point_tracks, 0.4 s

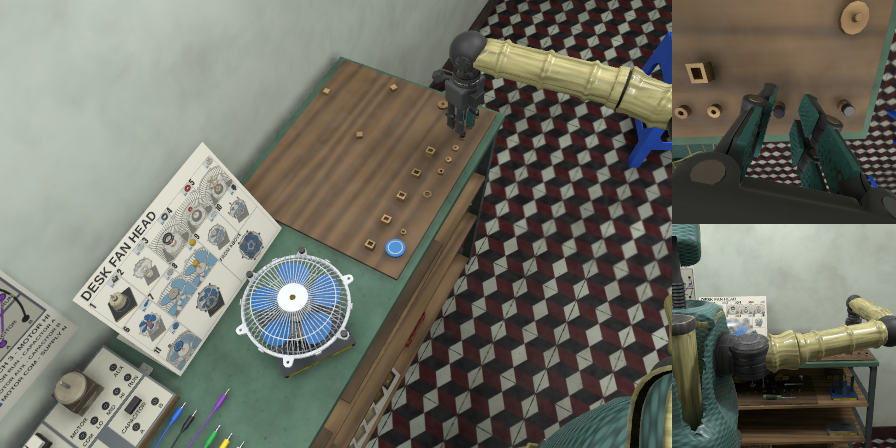R 320 -264 1451, 11 51 85, 77 -59 25, 26. Base. Camera 1201, -11 -51 -85
0: (463.9, 86.1, 1.349)
1: (453.6, 124.7, 1.445)
2: (466.3, 115.0, 1.457)
base: (0.000, 0.000, 0.000)

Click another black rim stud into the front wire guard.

0: (461.3, 93.7, 1.371)
1: (451.8, 131.3, 1.467)
2: (464.4, 121.7, 1.478)
